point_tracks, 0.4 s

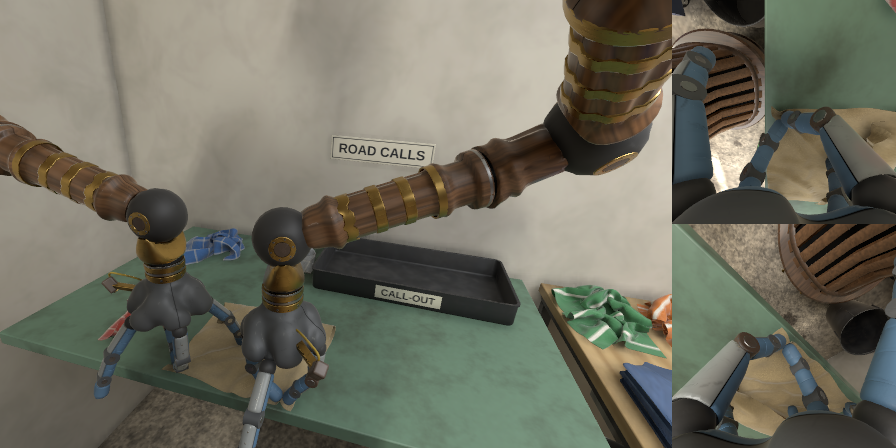R -88 280 553, -6 93 36, -97 -13 18, 0, tips 0 -10 179, 145 0 158, 0 10 179, -145 0 159. L -286 249 607, -6 93 36, -58 -33 75, 0, tips 0 9 177, 116 0 177, 0 -6 175, -116 0 177. Base. Camera 485, 6 -93 -36
0: (281.8, 333.4, 0.510)
1: (287.6, 393.4, 0.552)
2: (276.1, 390.7, 0.555)
3: (0.000, -0.010, 0.179)
4: (0.145, 0.000, 0.158)
5: (0.000, 0.010, 0.179)
6: (-0.145, 0.000, 0.159)
10: (170.0, 304.7, 0.563)
11: (176.5, 356.8, 0.614)
12: (179.0, 363.8, 0.599)
13: (0.000, 0.009, 0.177)
14: (0.116, 0.000, 0.177)
15: (0.000, -0.006, 0.175)
16: (-0.116, 0.000, 0.177)
base: (0.000, 0.000, 0.000)

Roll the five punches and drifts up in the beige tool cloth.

0: (282.0, 334.8, 0.511)
1: (287.7, 394.7, 0.553)
2: (276.3, 391.9, 0.556)
3: (0.000, -0.003, 0.177)
4: (0.144, 0.000, 0.158)
5: (0.000, 0.002, 0.176)
6: (-0.144, 0.000, 0.159)
10: (170.1, 304.6, 0.563)
11: (176.6, 356.7, 0.614)
12: (179.1, 363.7, 0.599)
13: (0.000, 0.003, 0.174)
14: (0.116, 0.000, 0.176)
15: (0.000, 0.001, 0.171)
